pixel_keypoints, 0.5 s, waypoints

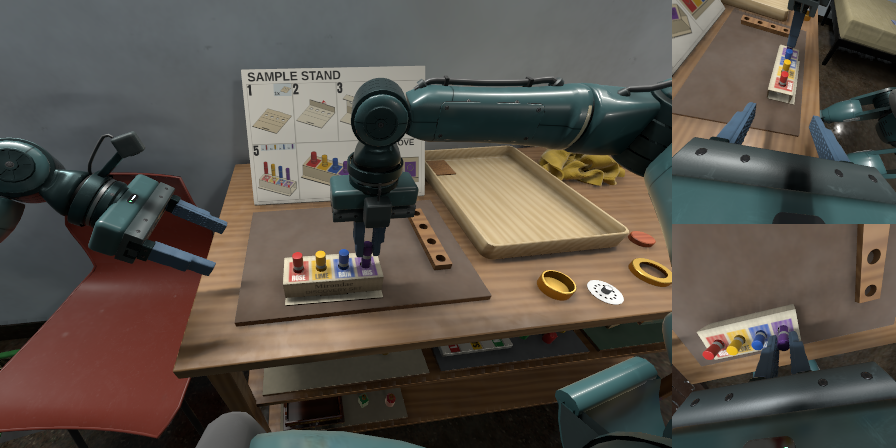R 50 37 451, 1 77 64, 100 -7 7, 15. L -178 29 407, 80 41 44, 11 62 -77, 75. Base. Head -18 40. Camera 409, 0 -77 -64

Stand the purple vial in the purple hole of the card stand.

R535446518520542516539540515 L280474500 B500500500 E501500
